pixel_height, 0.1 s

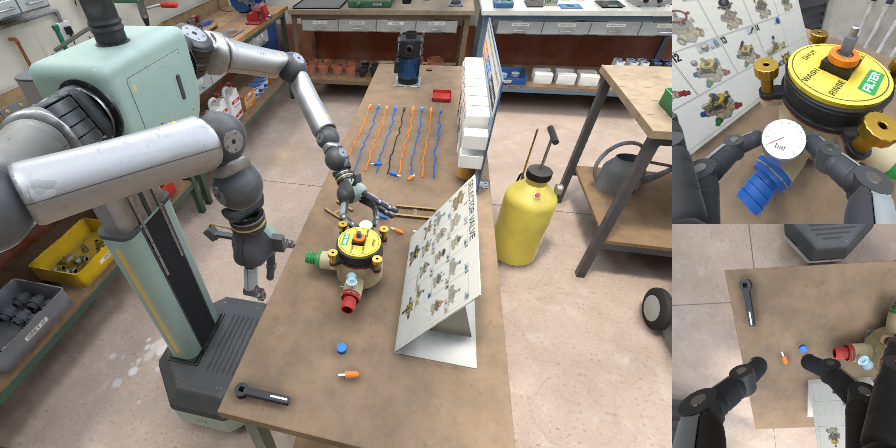R -166 567 487, 1 100 0, 21 0 98, 32, tips 0 -26 145, 23 98 133, 0 24 147, -23 103 129. L 50 742 849, 33 49 -80, -93 1 -38, 38, tips 0 28 144, 23 -99 132, 0 -27 146, -23 -101 131. Base. Camera 857, -3 65 76, 100 5 0

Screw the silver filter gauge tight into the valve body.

R265282289500500500501t500500500i500505495m500500500r500499500 L365224114501545500484t500491498i500507505m500514496r500506505 B500500500
